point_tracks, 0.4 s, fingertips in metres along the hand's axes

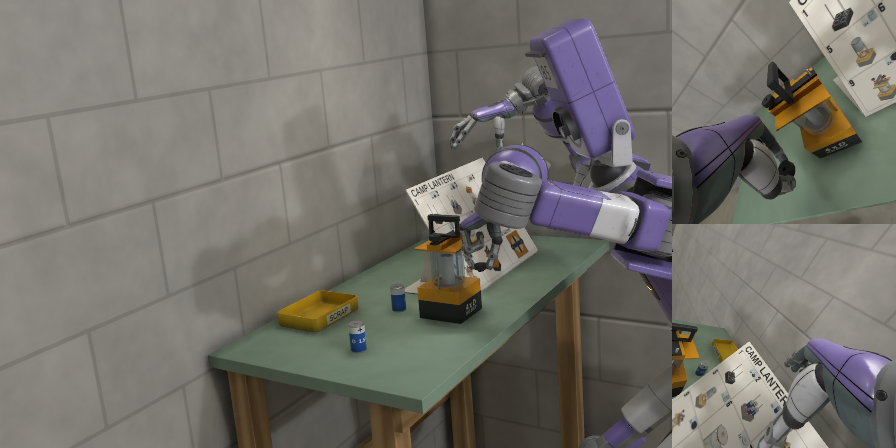R 354 -185 1981, -24 94 23, -97 -24 -3, 96, tips 15 -12 123, 21 106 124, 4 106 125, -13 107 122. L 305 83 1666, 4 100 7, 93 -2 -36, 9, tips 14 -30 124, 15 -64 125, 7 -45 63, -10 -43 56. Base. Camera 643, -11 -97 -23
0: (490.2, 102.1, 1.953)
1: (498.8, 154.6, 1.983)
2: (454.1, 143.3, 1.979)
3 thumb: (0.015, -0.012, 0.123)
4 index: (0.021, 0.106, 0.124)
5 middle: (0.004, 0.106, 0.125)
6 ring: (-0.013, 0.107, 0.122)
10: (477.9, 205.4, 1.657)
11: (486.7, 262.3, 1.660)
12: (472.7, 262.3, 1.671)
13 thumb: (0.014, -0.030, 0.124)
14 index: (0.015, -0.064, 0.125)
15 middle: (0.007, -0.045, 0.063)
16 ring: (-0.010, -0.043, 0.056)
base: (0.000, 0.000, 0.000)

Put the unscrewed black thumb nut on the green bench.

0: (490.2, 102.1, 1.953)
1: (498.8, 154.6, 1.983)
2: (454.2, 143.4, 1.979)
10: (480.9, 248.2, 1.679)
11: (487.4, 304.2, 1.684)
12: (478.0, 304.0, 1.691)
13 thumb: (0.017, -0.048, 0.118)
14 index: (0.018, -0.045, 0.119)
